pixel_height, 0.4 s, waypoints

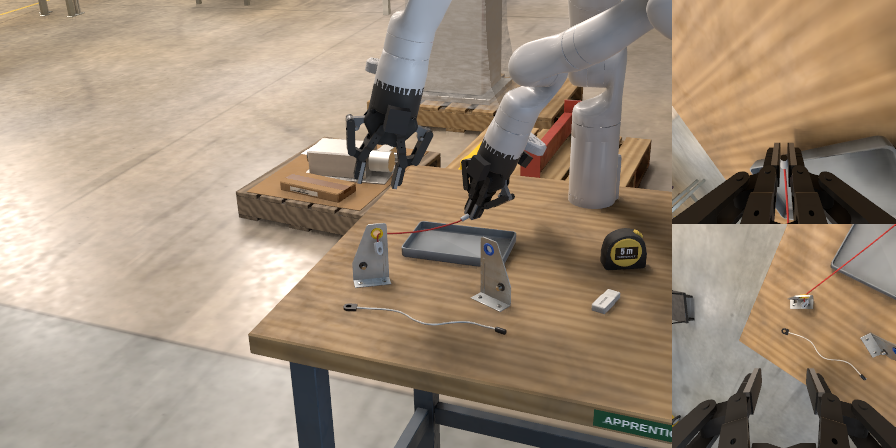R 32 517 1261, -26 97 -2, 96 26 7, 50. L 219 705 1519, -32 92 21, 55 36 -76, 7. Camera 758, -3 43 90, 100 7 0

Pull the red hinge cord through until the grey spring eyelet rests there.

R378171242500500499500 L477212035499500500493
